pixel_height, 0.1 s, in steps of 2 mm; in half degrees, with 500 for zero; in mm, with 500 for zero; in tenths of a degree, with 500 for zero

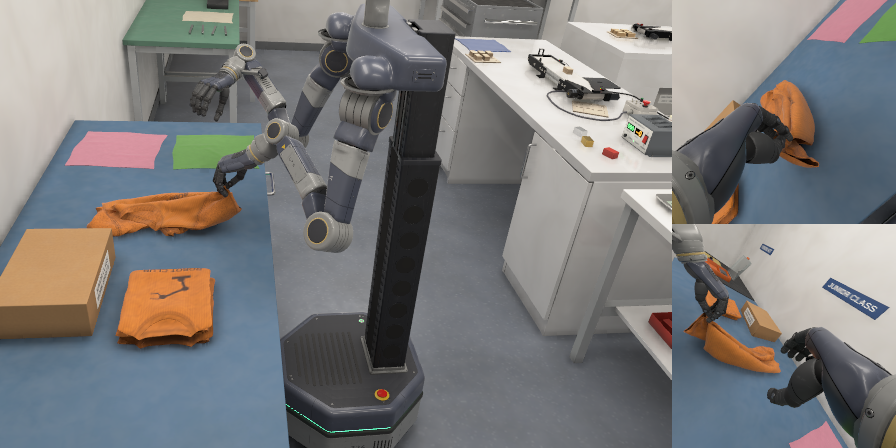R -329 693 1732, -22 87 -44, -39 -50 -77, 62, tips 15 9 124, 21 85 126, 4 86 125, -12 86 122, -28 88 109. L -232 803 1472, -14 99 2, 98 15 -11, 0, tips 12 -60 116, 23 -59 126, 2 -58 126, -12 -52 122, -28 -54 109. Base. Camera 1727, 4 52 85, 100 -7 0

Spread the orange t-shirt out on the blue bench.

R209113517500500500501t500500500i500500500m500500500r500501500l500500500 L239198448498500493500t508484488i497522490m503512494r500500500l500500500 B500500500
